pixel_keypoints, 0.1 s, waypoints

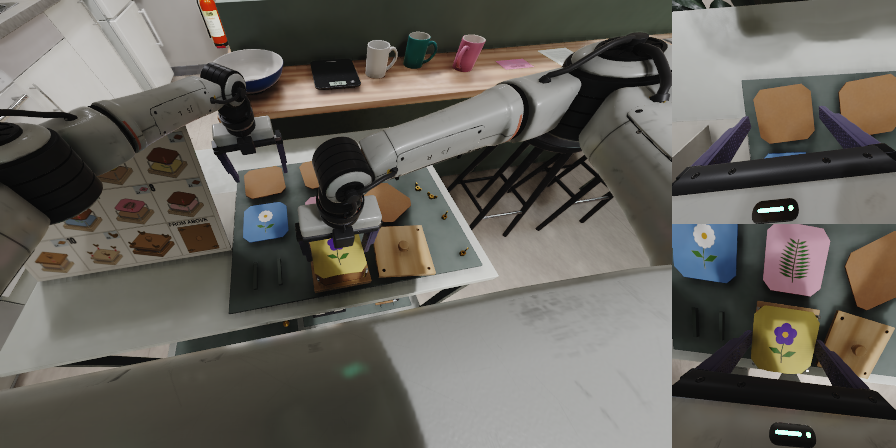R 3 58 498, -1 47 88, 98 -15 10, 115. L -219 -151 653, -4 41 91, 96 -23 15, 128. Base. Head -10 57. Camera 528, 0 -54 -84

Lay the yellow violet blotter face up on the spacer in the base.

R502511554473552543527537542 L414389535 B499500500 E500500
